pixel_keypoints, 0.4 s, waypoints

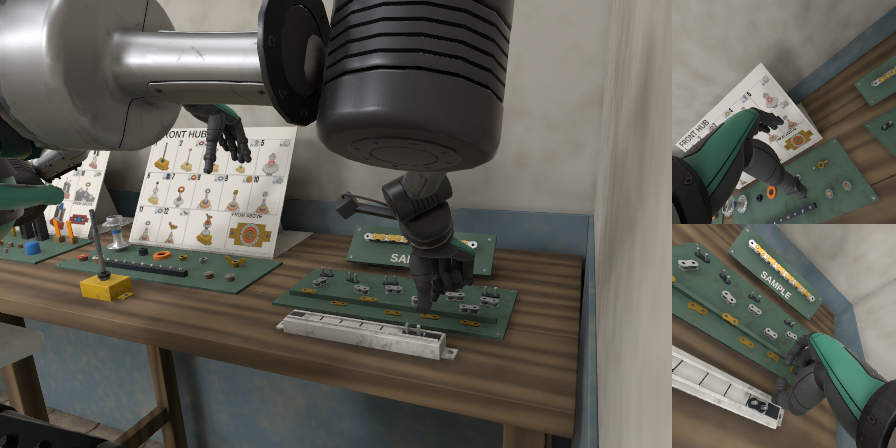R 139 121 742, 6 96 27, 45 -27 85, 9, tips 18 30 107, 17 64 108, 6 43 74, -10 40 65, -22 39 59. L -209 -120 995, 6 96 28, -43 27 -86, 96, tips 15 12 123, 21 -106 124, 4 -106 125, -13 -107 122, -28 -104 102. Base. Camera 370, -6 -96 -28

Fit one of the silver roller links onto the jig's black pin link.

R624488605620603601627591601i500500500m500500500r500500501l500500500 L384311500 B500500500
